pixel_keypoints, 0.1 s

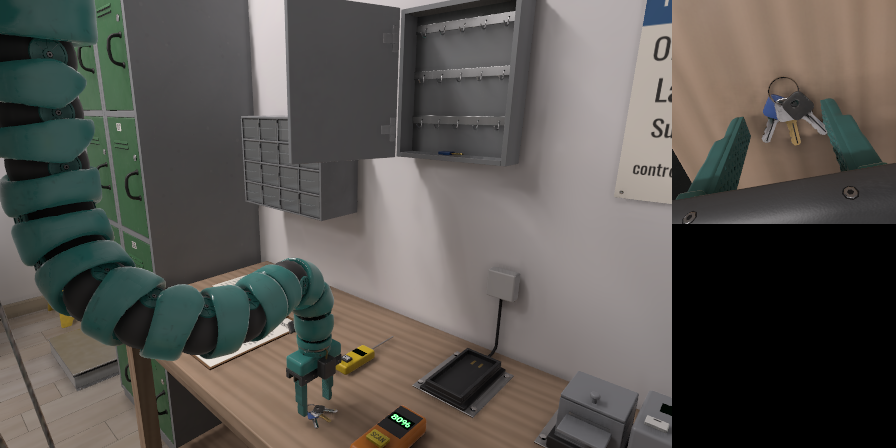R -43 364 888, 0 96 27, 68 -19 70, 59. Camera 616, 0 -97 -26

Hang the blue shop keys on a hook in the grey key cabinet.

R479688505465779503492751503
